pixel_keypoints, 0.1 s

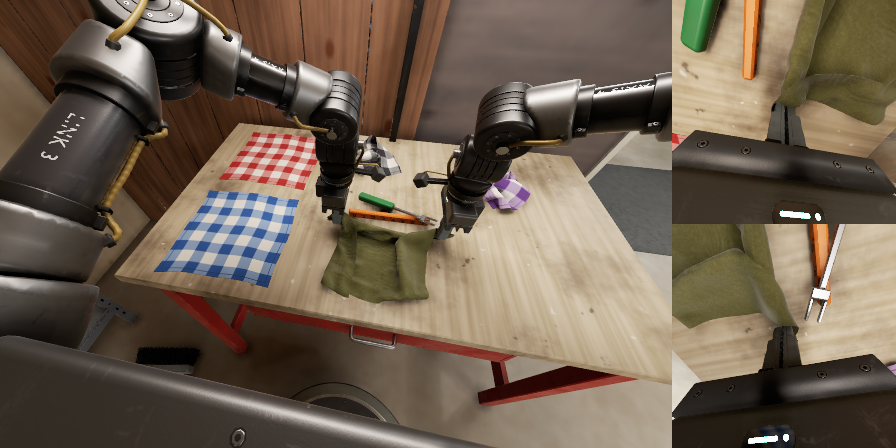R 249 21 596, 0 64 77, 18 -76 63, 2. L 3 -16 626, 0 64 77, -18 76 -63, 2. Base. Camera 1339, 0 -64 -77

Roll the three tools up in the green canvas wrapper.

R621458528603515528602508520 L501435528500493528502486520 B500500500
